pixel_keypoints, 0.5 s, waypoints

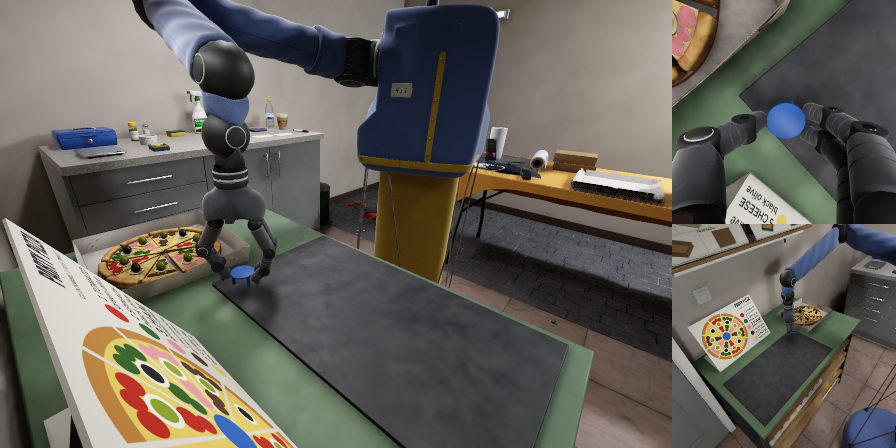R -191 92 631, -3 92 40, 99 -2 10, 40, tips 0 -32 176, 15 31 178, -15 31 178. Base. Camera 394, 2 -91 -41

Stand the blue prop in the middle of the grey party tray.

R374439507369526501393523510t500504499i500496499m500498499 B500500500
